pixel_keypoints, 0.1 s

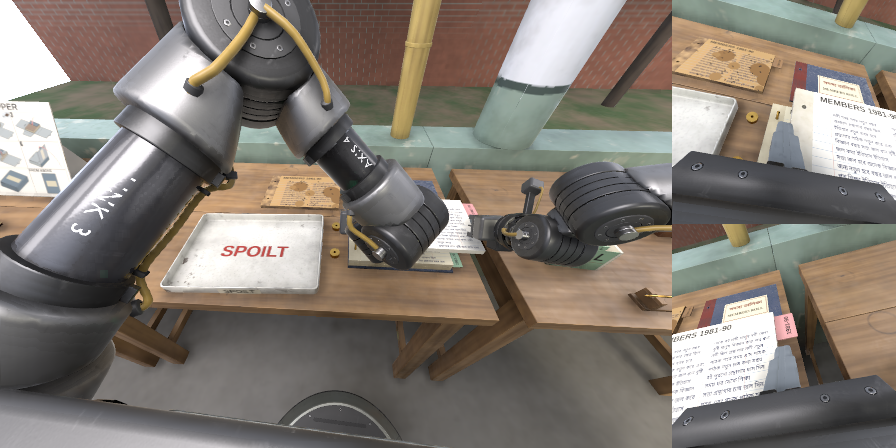R 342 -6 546, 7 -15 99, 100 4 -7, 0. L 66 -18 557, 2 -15 99, 100 4 -1, 0. Base. Head 6 46. Camera 501, 0 -70 -72

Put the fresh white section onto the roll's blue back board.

R658508520623495515630495516 L524501519526489514515489515 B500500500
